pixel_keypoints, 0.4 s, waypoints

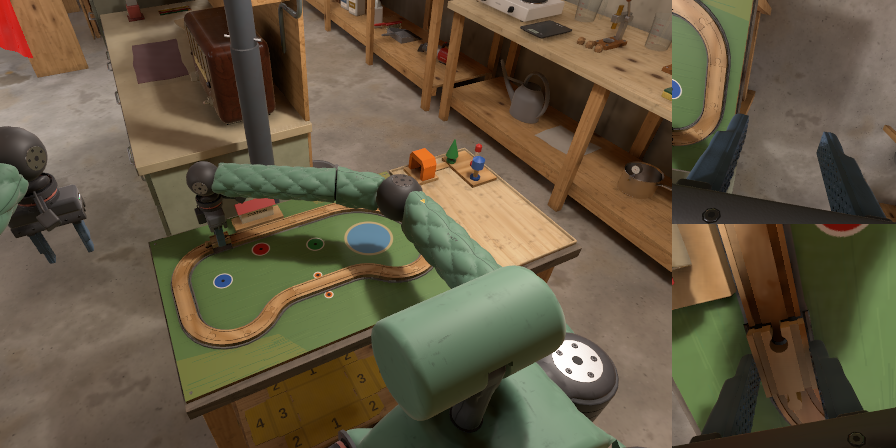R -334 37 1317, 2 74 68, 42 61 -67, 39. L -490 48 845, 2 73 68, -91 30 -30, 54. Base. Camera 965, -2 -73 -68

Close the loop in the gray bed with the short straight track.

R372472499381511497385526505 L205462500 B500500500
